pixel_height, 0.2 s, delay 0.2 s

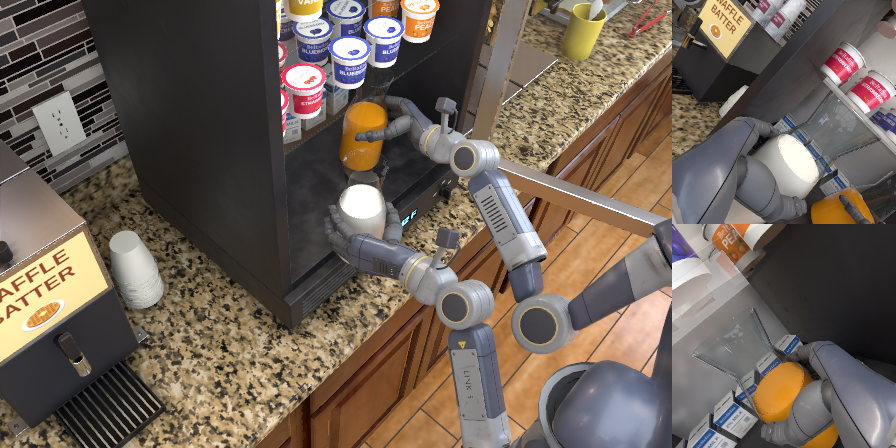R 75 810 929, -95 27 14, 15 0 99, 77, tips 14 3 124, 21 95 125, 4 95 125, -13 94 122, -27 90 109. L 63 791 683, -15 14 98, 99 0 15, 77, tips 14 -4 124, 20 -96 126, 4 -96 125, -13 -96 122, -29 -94 107. Camera 1051, 2 77 64, 100 -2 0

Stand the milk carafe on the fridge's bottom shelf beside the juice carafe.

R363124232500500500485t504542493i500477501m502486499r500493501l500501500 L366198262500502500486t506458493i500520502m501514500r501506500l500500500
